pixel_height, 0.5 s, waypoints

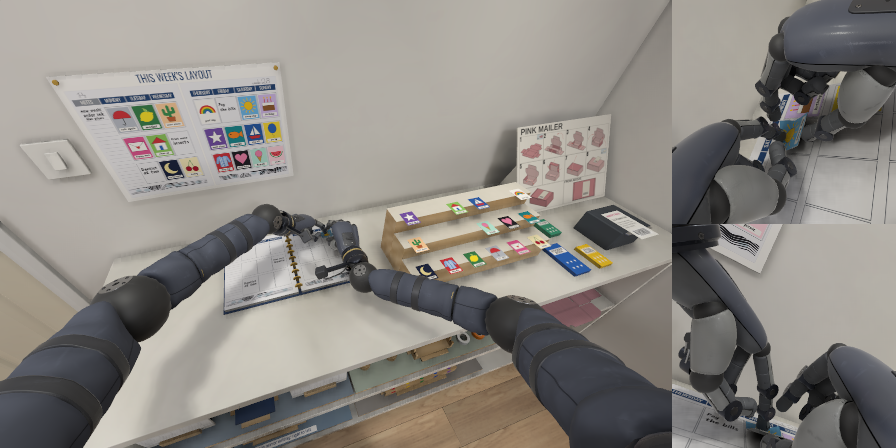R -22 567 586, -37 63 68, -4 -74 67, 12, tips 15 27 124, 15 66 126, 6 44 72, -10 41 65, -22 39 58. L -83 594 569, 7 99 8, -54 11 -83, 0, tips 33 -78 95, 30 -112 120, 6 -41 64, -10 -37 59, -22 -38 54. Base. Head -9 42. Camera 605, 0 67 74, 100 0 0

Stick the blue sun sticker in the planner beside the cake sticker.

R330235051499500499502t499499501i500499500m500500502r500499501l500500501 L307246000494499506500t500500500i494534506m500500500r500500500l500500501 B500500500
